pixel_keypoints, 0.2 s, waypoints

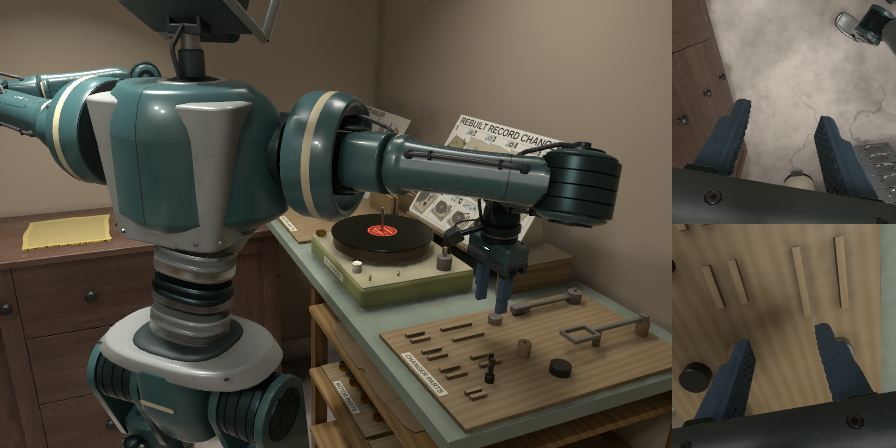R 284 139 1024, -2 94 35, -39 -33 86, 47. L -409 -121 1266, -1 94 35, 0 35 -94, 50. Base. Camera 583, 1 -94 -35

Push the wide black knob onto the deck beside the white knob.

R691534465695640465670614467 L315341500 B500500500
